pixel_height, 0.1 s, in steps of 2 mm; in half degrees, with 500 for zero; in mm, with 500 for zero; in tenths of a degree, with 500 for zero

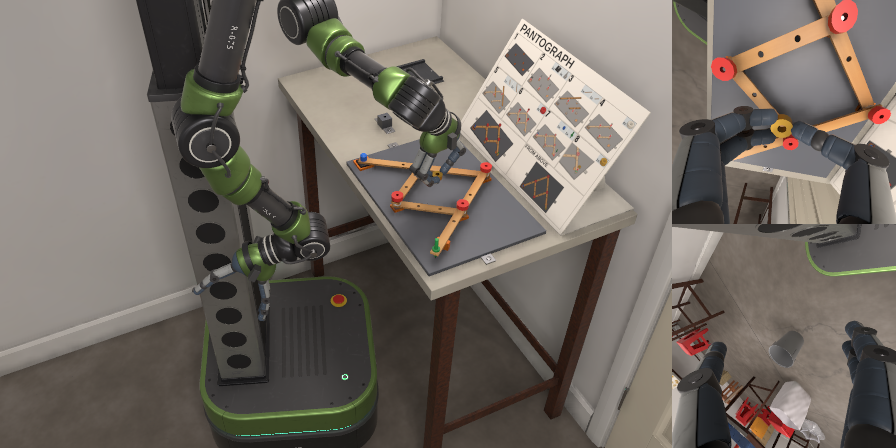R -266 1151 993, -52 85 -14, 85 52 -1, 126, tips 0 -75 146, 12 74 147, -12 74 147. L 177 981 1173, 2 100 2, 82 -2 58, 14, tips 0 16 129, 12 -15 130, -12 -15 131. Base. Camera 1869, -3 69 73, 100 4 0

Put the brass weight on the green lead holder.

R231299359 L438199445499515500497t500498499i500500499m500502499 B500500500
